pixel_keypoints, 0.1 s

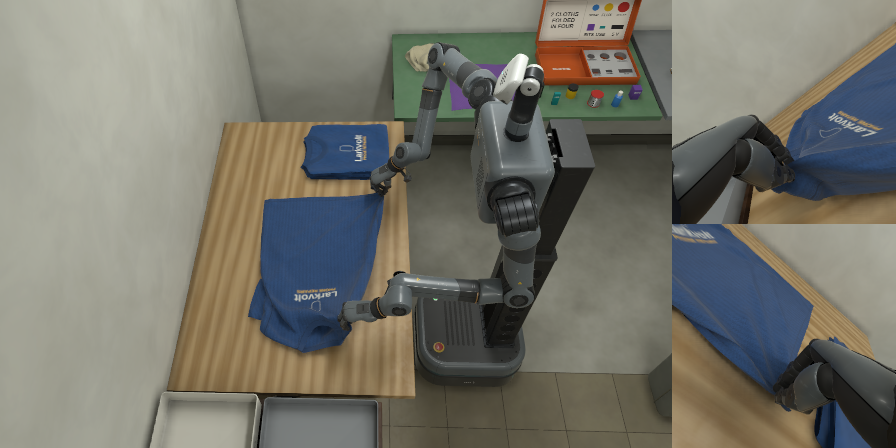R 179 -123 2169, 14 58 80, -99 7 13, 0, tips 15 41 124, 24 51 125, 6 52 125, -13 47 121. L 39 306 1792, -24 55 80, 97 15 19, 0, tips 16 -38 125, 24 -54 125, 6 -52 127, -13 -48 121. Base. Camera 1758, -5 -58 -81

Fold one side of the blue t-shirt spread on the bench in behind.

R543424503550453502544454502t505530486i498481491m500490495r500500500 L521616501514640501508639501t505468485i499519491m500513493r500500500 B500500500
